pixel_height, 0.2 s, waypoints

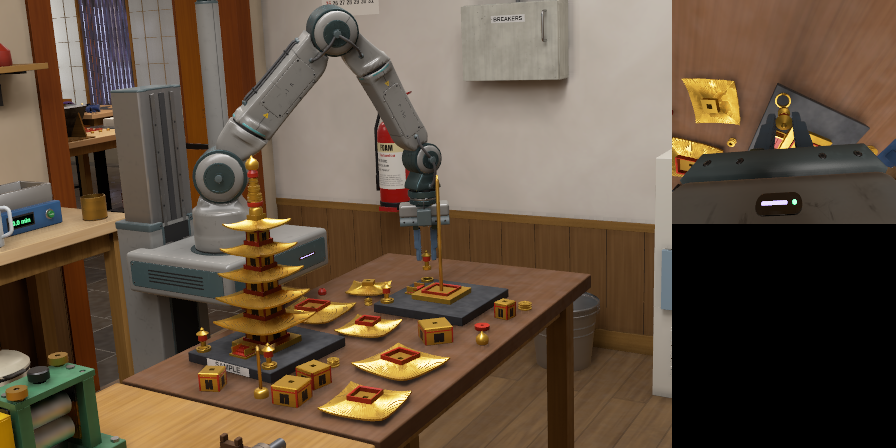R 173 543 2020, 1 100 0, 100 -1 -10, 22. Base. Camera 631, -1 22 98, 100 6 0

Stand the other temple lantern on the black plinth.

R426255085500500500478 B500500500
